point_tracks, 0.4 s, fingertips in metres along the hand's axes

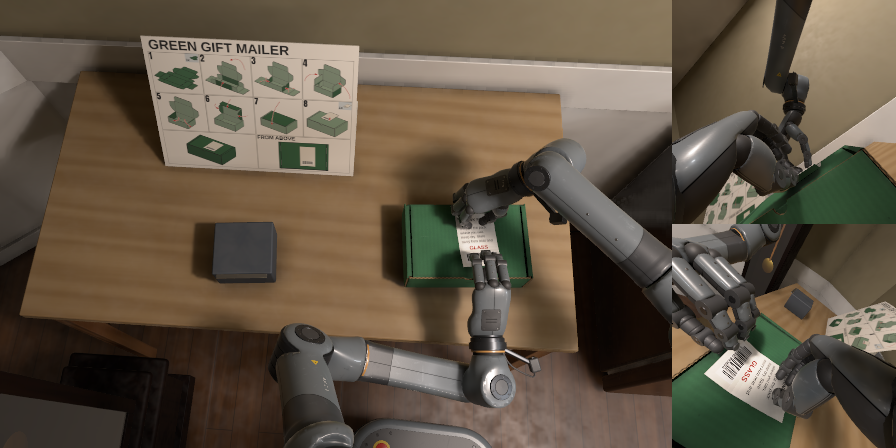R 279 -8 1194, 0 41 91, -100 3 -1, 12, tips 18 34 122, 25 62 124, 6 62 122, -14 65 121. L 289 80 1136, 1 -67 75, 1 75 67, 25, tips 17 -26 124, 25 -67 125, 6 -67 124, -14 -67 121. Base. Camera 1213, -2 -35 -94
0: (489.2, 191.4, 1.084)
1: (483.4, 219.0, 1.194)
2: (467.2, 219.4, 1.193)
3 thumb: (0.018, 0.034, 0.122)
4 index: (0.025, 0.062, 0.124)
5 middle: (0.006, 0.062, 0.122)
6 ring: (-0.014, 0.065, 0.121)
10: (500.1, 314.6, 1.047)
11: (485.9, 273.3, 1.151)
12: (489.6, 256.8, 1.121)
13 thumb: (0.017, -0.026, 0.124)
14 index: (0.025, -0.067, 0.125)
15 middle: (0.006, -0.067, 0.124)
16 ring: (-0.014, -0.067, 0.121)
base: (0.000, 0.000, 0.000)

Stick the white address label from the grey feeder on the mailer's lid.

0: (489.0, 193.3, 1.094)
1: (485.4, 220.9, 1.203)
2: (466.2, 221.5, 1.203)
3 thumb: (0.017, 0.029, 0.123)
4 index: (0.025, 0.064, 0.125)
5 middle: (0.006, 0.064, 0.124)
6 ring: (-0.015, 0.066, 0.121)
10: (470.1, 328.6, 1.002)
11: (457.1, 292.0, 1.114)
12: (459.3, 273.8, 1.090)
13 thumb: (0.016, -0.027, 0.124)
14 index: (0.025, -0.066, 0.125)
base: (0.000, 0.000, 0.001)
